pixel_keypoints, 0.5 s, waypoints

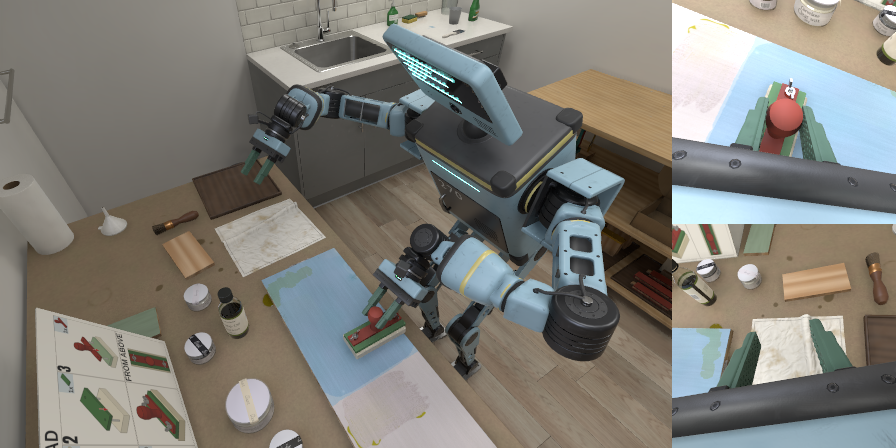R -236 -138 1084, -53 85 6, -69 -47 55, 54. L 87 209 865, -58 81 10, -63 -52 58, 34. Base. Camera 845, -4 -73 -68

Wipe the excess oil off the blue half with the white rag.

R438371500 L552619433515681423521692445 B500500500
